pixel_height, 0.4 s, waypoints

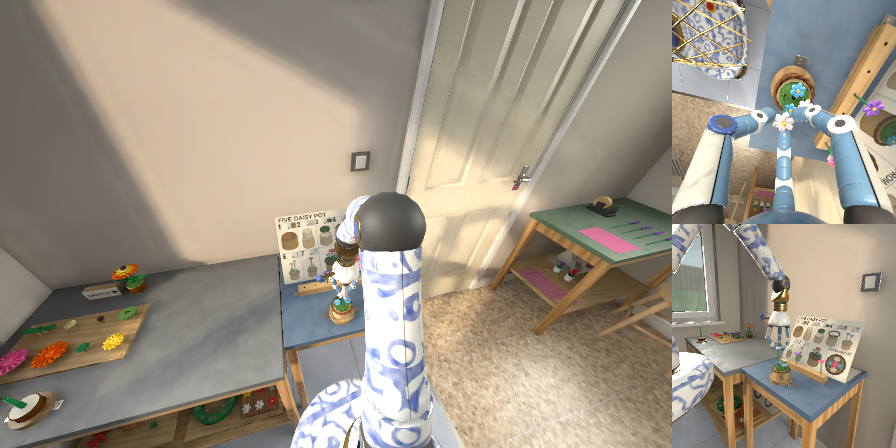R 29 649 490, -2 100 -1, 2 1 100, 23, tips 0 -20 146, 17 9 146, -17 9 146. Base. Camera 810, 0 59 81, 100 0 0

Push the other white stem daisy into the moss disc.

R343292153500500500485t500510495i487493494m512493494
